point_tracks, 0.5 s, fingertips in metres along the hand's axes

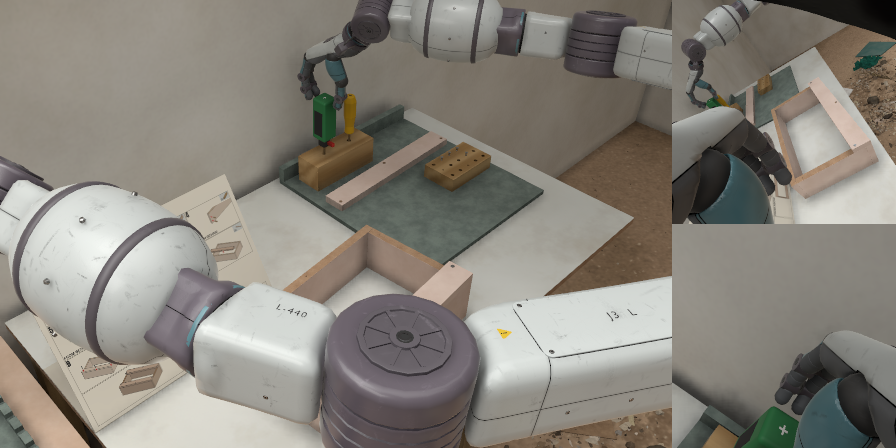R -25 -293 1678, -1 77 64, -74 -43 51, 58, tips 22 20 153, 34 98 155, 9 98 154. L -254 101 934, -1 77 63, -59 51 -63, 51, tips 21 -22 153, 30 -93 155, 6 -93 155. Base. Camera 1078, 0 -77 -63
0: (324.0, 47.1, 1.602)
1: (336.6, 101.3, 1.658)
2: (311.8, 89.7, 1.698)
3 thumb: (0.022, 0.020, 0.153)
4 index: (0.034, 0.098, 0.155)
5 middle: (0.009, 0.098, 0.154)
10: (119.9, 229.9, 0.858)
11: (115.1, 318.1, 0.912)
12: (157.2, 286.3, 0.956)
13 thumb: (0.021, -0.022, 0.153)
14 index: (0.030, -0.093, 0.155)
15 middle: (0.006, -0.093, 0.155)
base: (0.000, 0.000, 0.000)

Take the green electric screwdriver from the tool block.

0: (324.0, 75.8, 1.645)
1: (336.3, 127.7, 1.701)
2: (311.9, 115.6, 1.741)
3 thumb: (0.021, 0.019, 0.153)
4 index: (0.034, 0.097, 0.155)
5 middle: (0.009, 0.097, 0.154)
10: (119.7, 229.8, 0.858)
11: (114.8, 318.1, 0.912)
12: (157.1, 286.2, 0.956)
15 middle: (0.005, -0.093, 0.155)
